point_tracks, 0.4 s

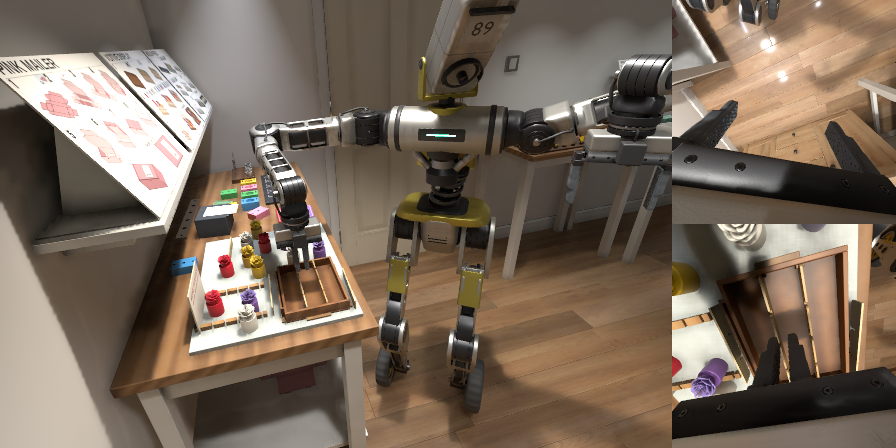R -88 107 918, 7 88 46, 97 -17 18, 12. L 499 -46 650, 7 88 46, 92 12 -37, 110. Base. Camera 597, -7 -88 -46
0: (295.2, 223.2, 0.862)
1: (294.9, 265.5, 0.915)
2: (307.1, 263.2, 0.920)
10: (628.6, 131.9, 0.595)
11: (652.4, 201.2, 0.626)
12: (566.7, 194.5, 0.674)
base: (0.000, 0.000, 0.000)

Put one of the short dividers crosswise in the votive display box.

0: (263.6, 237.9, 0.844)
1: (264.9, 280.2, 0.896)
2: (277.5, 277.8, 0.902)
10: (628.7, 131.6, 0.594)
11: (652.6, 200.9, 0.626)
12: (566.8, 194.3, 0.674)
